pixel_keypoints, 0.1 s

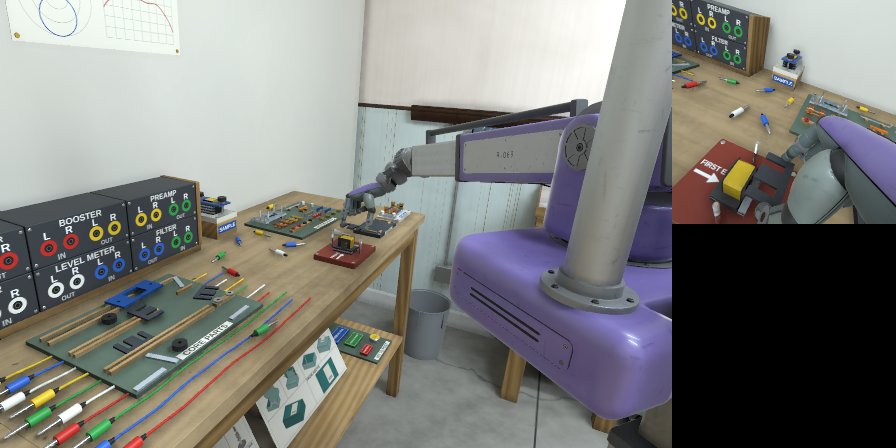R 48 0 1224, -23 97 -5, -90 -19 39, 29, tips 18 11 123, 15 79 123, 7 32 70, -8 29 64, -17 31 57. Base. Camera 466, 5 -95 -32

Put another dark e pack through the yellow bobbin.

R524452509521515511510512506t499510499i501489500m500500500r500500498l501500501 B500500500
